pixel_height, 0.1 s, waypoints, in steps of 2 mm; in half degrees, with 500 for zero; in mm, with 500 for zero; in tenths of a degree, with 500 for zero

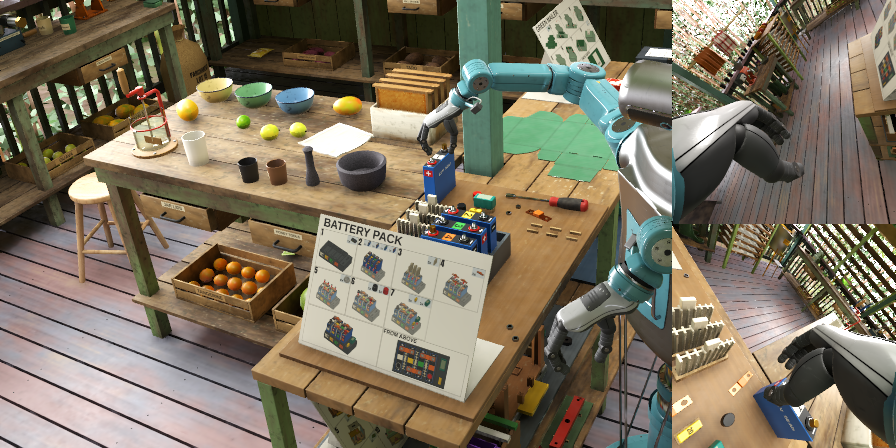R 159 961 1937, 0 100 -1, -98 0 20, 42, tips 16 18 125, 21 75 125, 4 75 125. L 269 841 935, 0 100 0, 99 0 12, 43, tips 15 -18 125, 21 -76 126, 5 -76 126. Base. Camera 2036, -6 51 86, 99 12 0

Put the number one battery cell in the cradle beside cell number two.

R437138531501533500499t500499500i500500500m500500500 L580357597500501500499t500500500i500500500 B500500500
